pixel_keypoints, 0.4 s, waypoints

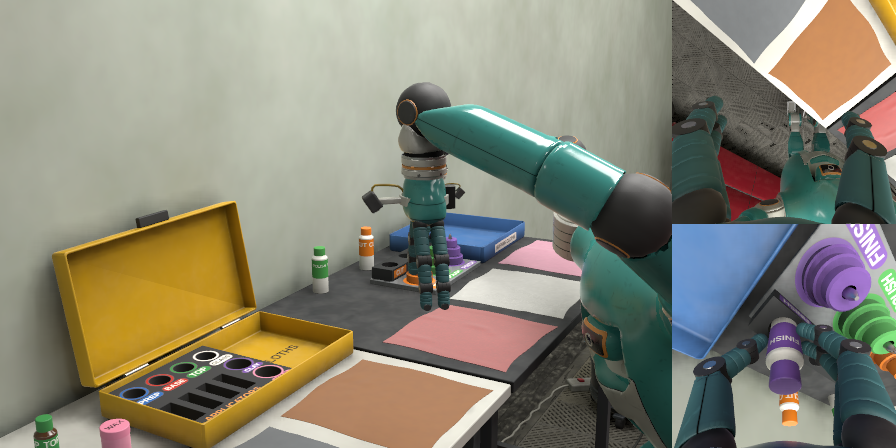R 219 28 2014, -14 97 21, 21 23 -95, 33, tips 0 -27 146, 12 21 146, -12 25 146. L 121 78 1114, 3 97 24, -9 -24 97, 126, tips 0 75 145, 12 -74 147, -12 -74 147. Base. Camera 597, -3 -97 -24

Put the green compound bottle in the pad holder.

R594445500582511504591520496t500492500i500511500m500508500 L586456500 B500500500
